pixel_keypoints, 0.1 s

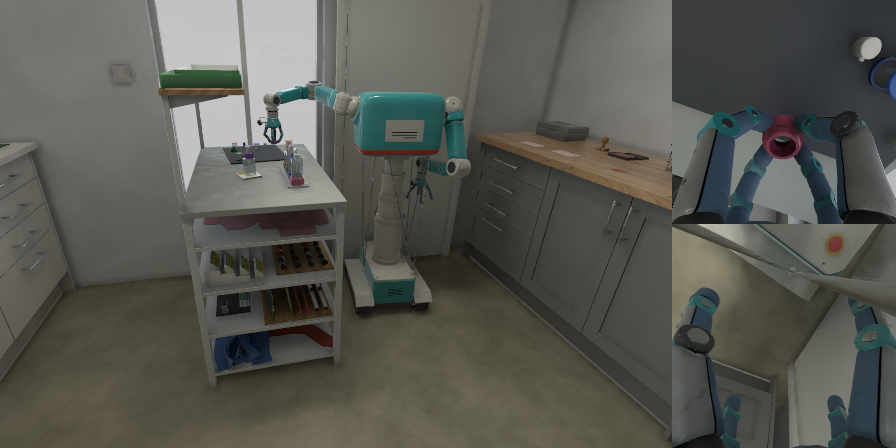R 504 -162 2230, -2 91 41, 8 -41 91, 126, tips 0 -73 123, 72 0 123, 0 72 123, -72 0 123. L -339 -453 2009, -3 91 41, -100 -2 -3, 26, tips 0 20 122, 21 0 122, 0 -20 122, -19 0 122. Base. Camera 1356, 2 -91 -42

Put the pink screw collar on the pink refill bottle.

R584430500 L438334472436370470442369475t500485492i476500486m500523487r524500486 B500500500
